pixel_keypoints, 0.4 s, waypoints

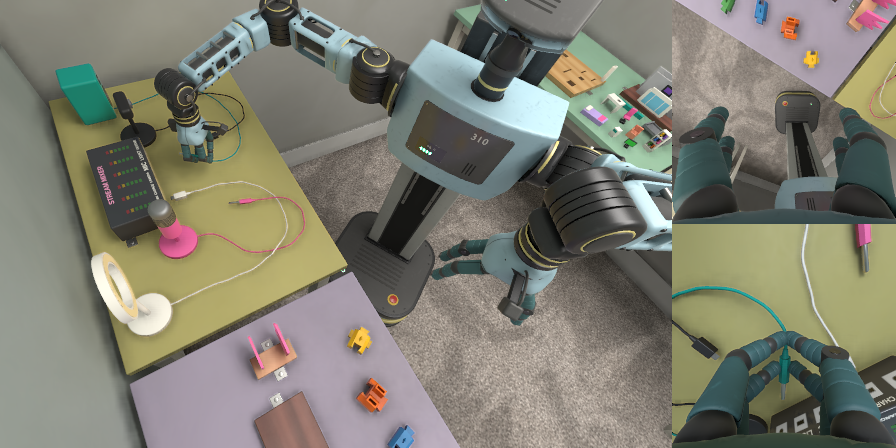R -365 -186 943, -7 50 86, -8 86 -50, 0, tips 19 -2 131, 19 7 132, -19 12 130, -19 -11 130. L 224 96 530, -13 49 86, -86 -49 15, 112, tips 19 66 131, 19 -66 131, -19 -66 131, -19 66 131. Base. Camera 1612, 13 -49 -86

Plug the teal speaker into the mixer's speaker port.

R355380453368420461370432459t500529478i500459465m500461471r500538472 L690543500605559500683624500 B500500500
